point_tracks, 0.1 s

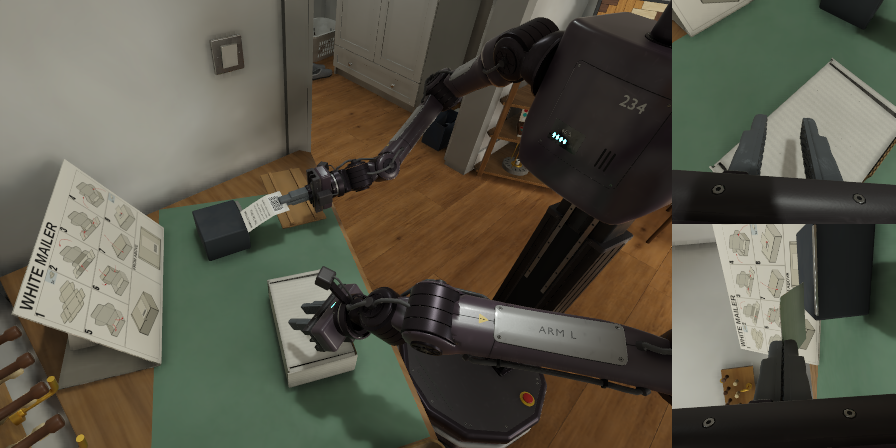R -129 -57 934, -91 33 -27, 3 67 74, 0. L -62 170 692, -66 18 73, 53 -57 63, 28. Base. Camera 1529, 6 -71 -70
0: (327.0, 185.4, 0.966)
1: (282.4, 197.3, 0.927)
2: (283.5, 203.1, 0.942)
10: (346.0, 315.2, 0.605)
11: (308.9, 306.0, 0.707)
12: (293.4, 325.2, 0.677)
base: (0.000, 0.000, 0.000)

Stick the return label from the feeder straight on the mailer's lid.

0: (340.3, 197.1, 0.928)
1: (293.5, 209.4, 0.895)
2: (294.7, 215.1, 0.910)
10: (345.6, 315.7, 0.605)
11: (308.6, 306.4, 0.707)
12: (293.1, 325.6, 0.677)
